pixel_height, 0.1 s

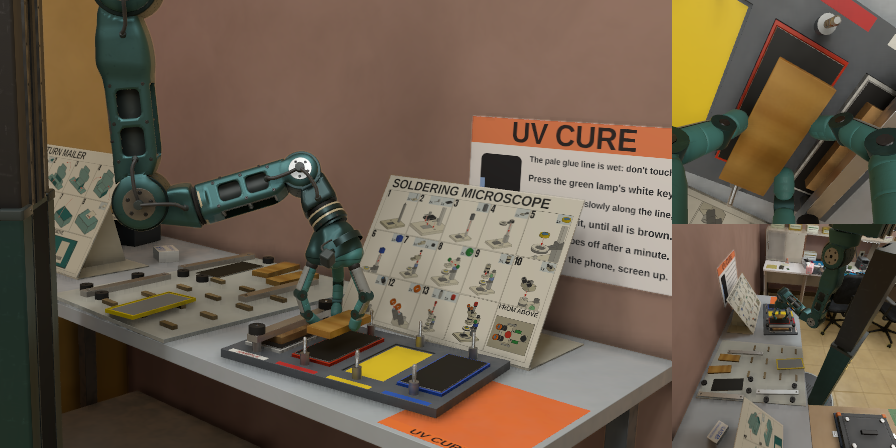R 6 400 1334, 1 100 0, -80 1 60, 55, tips 0 -41 153, 27 16 152, -30 17 151. Base. Camera 467, 0 18 98, 100 -2 0

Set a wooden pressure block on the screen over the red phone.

R332328046500500500485t500512497i497492498m502492498 B500500500
